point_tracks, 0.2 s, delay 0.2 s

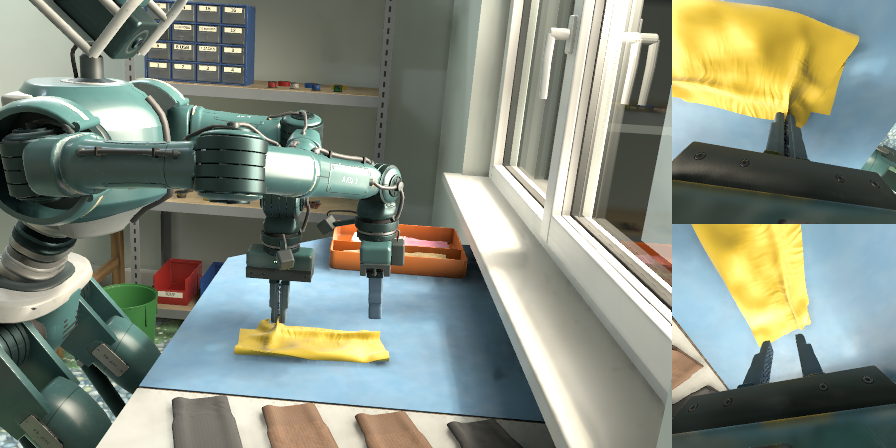R 65 136 1084, 0 96 28, 9 -28 96, 33. L -100 159 1148, -5 96 28, -100 -7 6, 3. Base. Camera 1242, 6 -96 -28
0: (375.6, 235.8, 1.050)
1: (374.0, 311.7, 1.059)
2: (375.1, 298.8, 1.109)
10: (280.0, 248.7, 1.114)
11: (271.6, 313.2, 1.148)
12: (284.5, 314.3, 1.147)
base: (0.000, 0.000, 0.000)

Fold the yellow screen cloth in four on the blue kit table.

10: (278.0, 237.6, 1.084)
11: (268.6, 304.2, 1.118)
12: (283.6, 305.4, 1.116)
